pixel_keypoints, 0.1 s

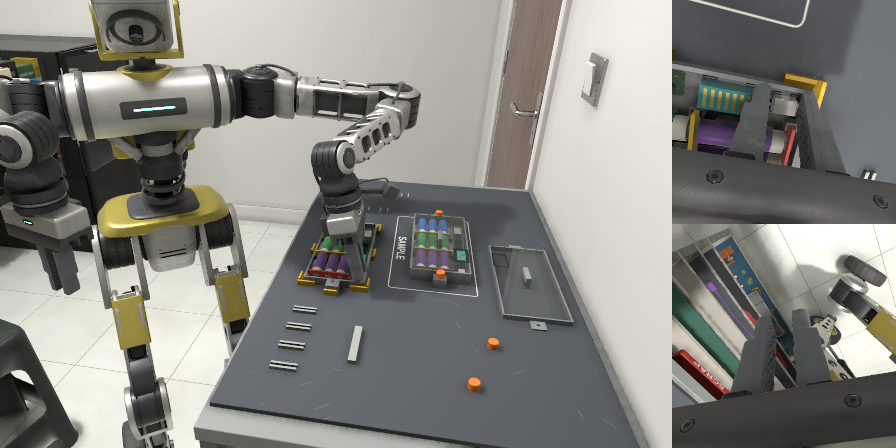R -385 83 700, -1 89 46, -90 -21 38, 15. L 41 83 897, 22 92 32, -17 36 -92, 22. Base. Camera 516, 1 -89 -45

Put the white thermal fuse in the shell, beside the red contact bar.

R208471500 L508475500520576495523557505 B500500500
